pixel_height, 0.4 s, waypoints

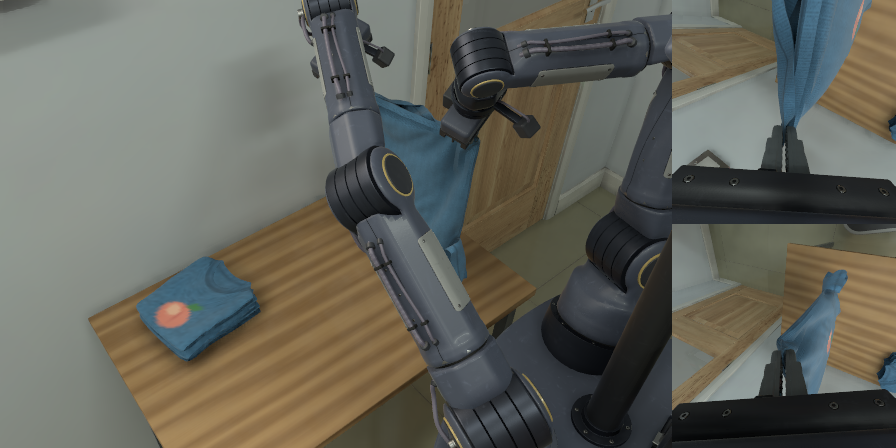R 201 599 833, 12 85 51, -60 47 -65, 4. L 8 599 1011, 12 85 51, -60 48 -64, 4. Base. Camera 1105, -2 69 72, 100 2 0

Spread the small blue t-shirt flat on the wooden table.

R488126486509499495501 L370074485510498495501 B500500500
